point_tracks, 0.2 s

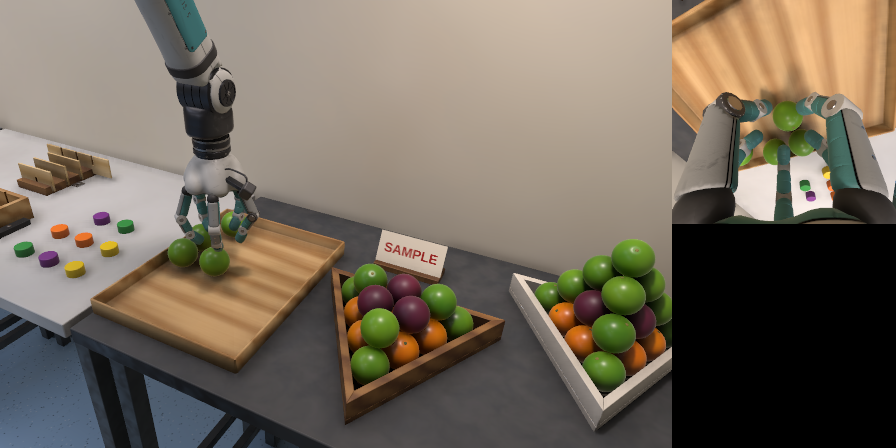R -205 15 885, -3 87 49, -98 -13 15, 56, tips 0 -36 147, 35 -11 147, 21 29 147, -22 29 146, -35 -11 147. Base. Camera 1404, 4 -87 -49
0: (213.0, 168.5, 0.826)
1: (239.4, 234.1, 0.879)
2: (198.6, 228.6, 0.891)
3: (0.000, -0.036, 0.147)
4: (0.035, -0.011, 0.147)
5: (0.021, 0.029, 0.147)
6: (-0.022, 0.029, 0.146)
7: (-0.035, -0.011, 0.147)
base: (0.000, 0.000, 0.000)

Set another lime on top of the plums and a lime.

0: (205.0, 174.0, 0.838)
1: (231.3, 238.8, 0.890)
2: (191.5, 232.8, 0.903)
6: (-0.021, 0.029, 0.146)
